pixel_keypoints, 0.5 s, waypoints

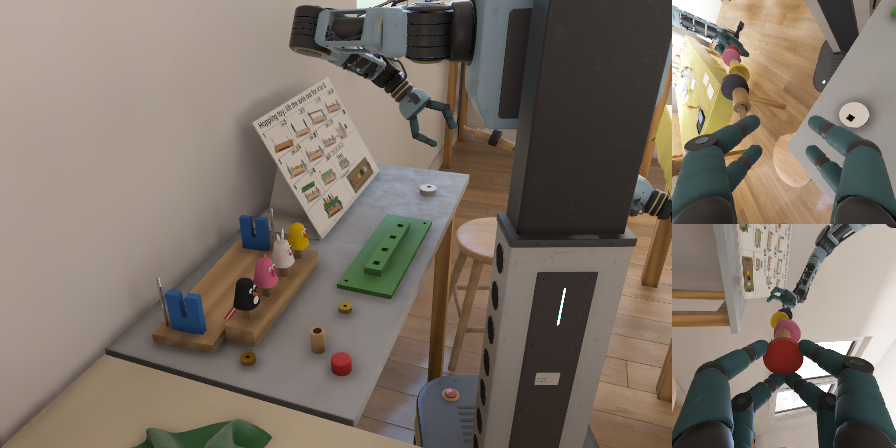R 603 -114 1323, -82 -44 37, 14 -78 -62, 28, tips 19 -23 130, 19 21 130, -19 5 130, -19 -4 131. L 273 -236 1447, 69 72 5, -72 68 13, 49, tips 19 33 131, 19 -33 131, -19 -33 131, -19 33 131. Base. Camera 631, -3 -88 -47

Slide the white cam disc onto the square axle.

R802459500748435497754418504t499533483i508452461m500457456r500544453 L590346465578412503607413491t500500500i500499500m500500500r500500500 B500500500
